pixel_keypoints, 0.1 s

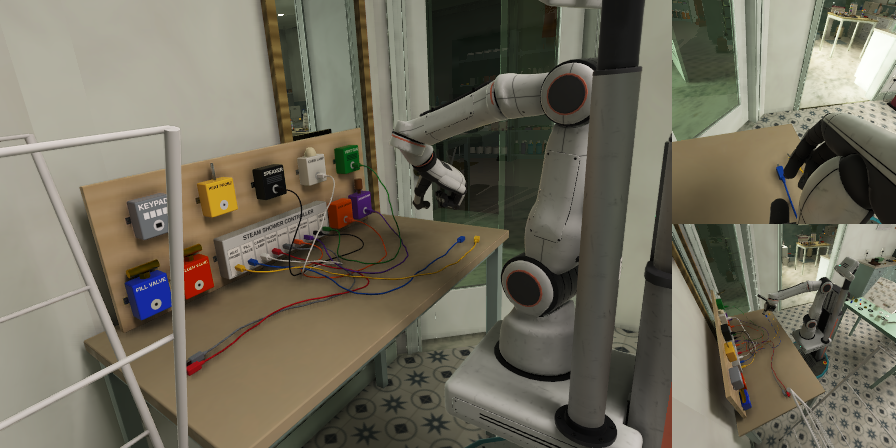R 291 -47 1249, -6 75 66, 97 -11 21, 16, tips 24 40 155, 24 93 157, 9 62 105, -14 58 93, -30 56 84. Base. Camera 485, -10 -95 -30

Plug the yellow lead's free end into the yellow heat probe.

R621434512606483514617482511t500501500i500500500m500500500r500500500l500500499 B500500500
